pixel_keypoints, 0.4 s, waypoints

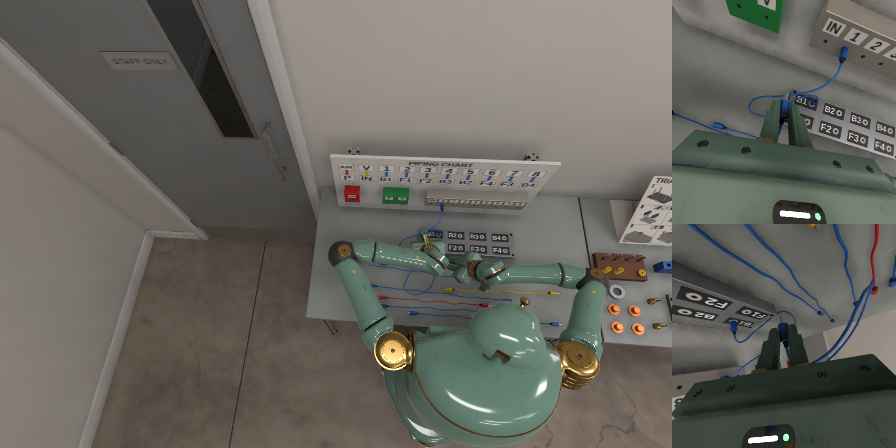R 414 147 1445, -52 -8 85, -58 76 -29, 13. L 317 55 1417, 4 -32 95, 100 -6 -6, 13. Base. Camera 1520, -8 -40 -91

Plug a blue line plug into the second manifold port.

R638540494613531493609537496 L591540500587520501582521500 B500500500
